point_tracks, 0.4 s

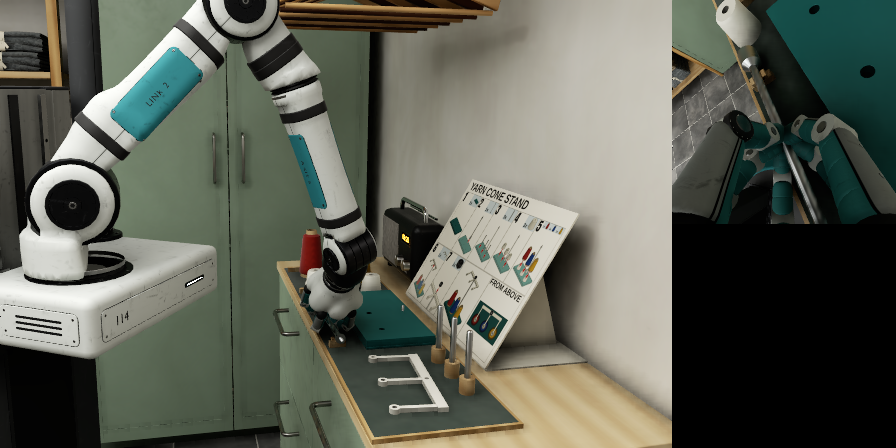R -19 176 1267, -17 54 83, 14 84 -52, 8, tips 0 -10 142, 9 -3 142, 9 10 142, -9 9 143, -8 -3 141. Base. Camera 463, 1 -98 -20
0: (335.5, 285.9, 1.168)
1: (324.2, 308.0, 1.275)
2: (326.1, 321.4, 1.260)
3: (0.000, -0.010, 0.142)
4: (0.009, -0.003, 0.142)
5: (0.009, 0.010, 0.142)
6: (-0.009, 0.009, 0.143)
7: (-0.008, -0.003, 0.141)
base: (0.000, 0.000, 0.000)

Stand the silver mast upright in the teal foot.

0: (335.8, 254.5, 1.161)
1: (325.8, 281.9, 1.265)
2: (329.5, 294.5, 1.250)
3: (0.000, 0.007, 0.130)
4: (-0.017, 0.005, 0.120)
5: (-0.008, -0.011, 0.122)
6: (0.010, -0.012, 0.121)
7: (0.016, 0.004, 0.121)
